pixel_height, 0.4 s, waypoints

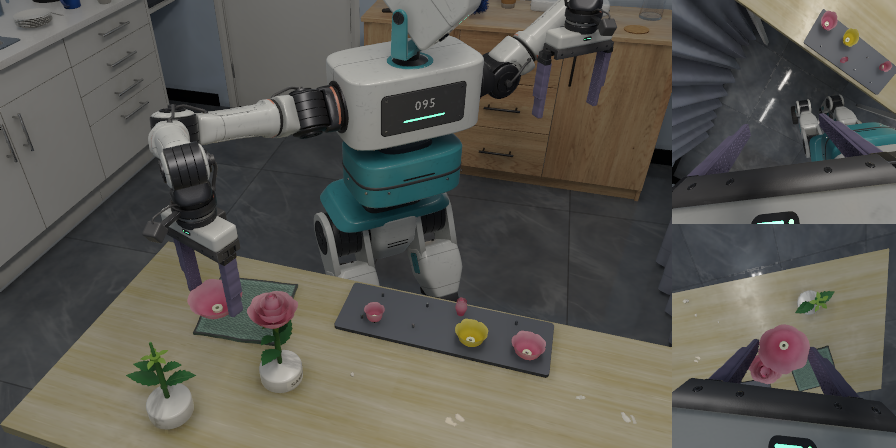R -236 714 774, 1 100 1, -78 0 63, 92. L 467 596 1209, 0 100 0, -94 0 -35, 128. Base. Camera 994, -2 59 80, 100 4 0

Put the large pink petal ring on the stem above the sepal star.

R142320251499495501493 L565104398 B500500500
